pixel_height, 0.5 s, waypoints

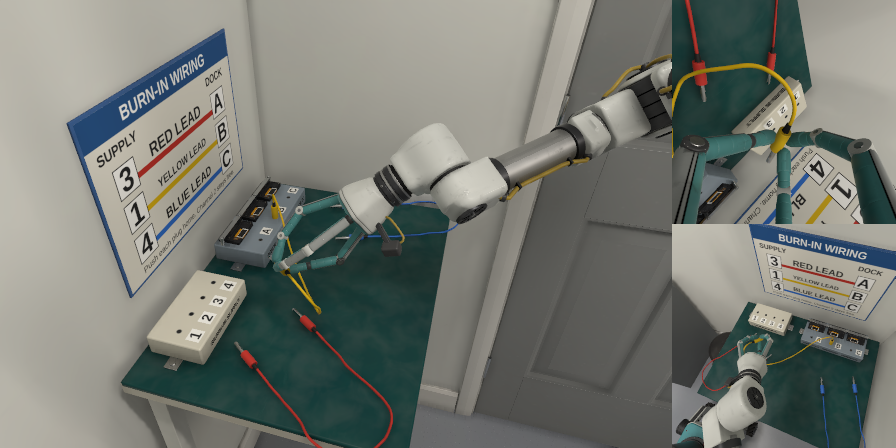R -90 525 586, -79 60 -12, -59 -80 -11, 10, tips 0 -16 199, 7 4 198, -9 5 198. Base. Camera 669, 0 60 80, 100 0 0

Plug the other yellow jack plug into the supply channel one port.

R247269149423574509498t499524491i495484495m509484494 B500500500
